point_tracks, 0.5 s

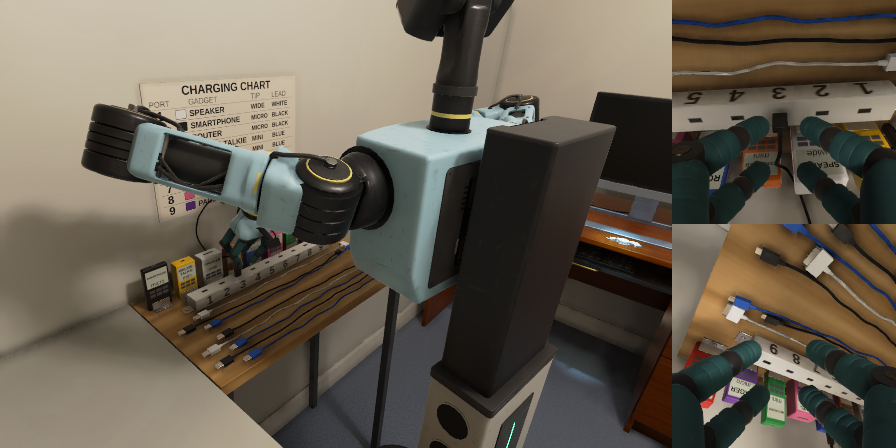R 66 -28 1119, -45 79 41, -11 41 -90, 29, tips 19 -23 131, 19 23 131, -19 18 131, -19 -18 131. L -217 73 960, -33 73 59, -69 24 -68, 20, tips 19 18 131, 19 -18 131, -19 -18 131, -19 17 131. Base. Camera 579, 5 -91 -42
0: (381.4, 175.7, 1.069)
1: (360.0, 209.4, 1.141)
2: (359.0, 216.5, 1.097)
3: (0.019, -0.023, 0.131)
4: (0.019, 0.023, 0.131)
5: (-0.019, 0.018, 0.131)
6: (-0.019, -0.018, 0.131)
10: (252.5, 215.8, 0.889)
11: (234.2, 256.7, 0.946)
12: (248.7, 251.8, 0.973)
13: (0.019, 0.018, 0.131)
14: (0.019, -0.018, 0.131)
15: (-0.019, -0.018, 0.131)
16: (-0.019, 0.017, 0.131)
base: (0.000, 0.000, 0.000)

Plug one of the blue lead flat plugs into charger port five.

0: (381.3, 175.7, 1.070)
1: (359.8, 209.4, 1.142)
2: (358.9, 216.5, 1.097)
5: (-0.019, 0.019, 0.130)
6: (-0.019, -0.019, 0.131)
10: (253.8, 190.4, 0.878)
11: (234.6, 239.2, 0.913)
12: (250.0, 239.4, 0.933)
13: (0.019, 0.016, 0.131)
14: (0.019, -0.017, 0.131)
15: (-0.019, -0.017, 0.132)
16: (-0.019, 0.016, 0.131)
